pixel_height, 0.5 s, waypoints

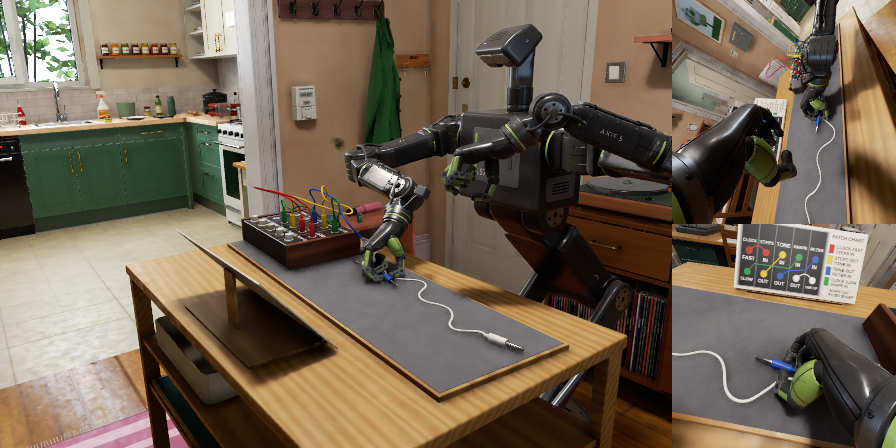R 97 441 1100, 17 87 -47, -93 -1 -36, 1, tips 18 36 105, 18 59 107, 6 45 63, -10 42 56, -22 41 51. L 237 248 1033, -31 94 -17, 85 20 -49, 13, tips 17 -27 107, 18 -67 107, 6 -43 75, -10 -40 67, -22 -40 59. Base. Camera 450, -1 27 96, 100 3 0

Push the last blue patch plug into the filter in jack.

R388244084506484518499t500511495i502491495m500500500r500501499l500500500 L462199202500500500501t500500499i500500500m500500500r500500500l500500500 B500500500
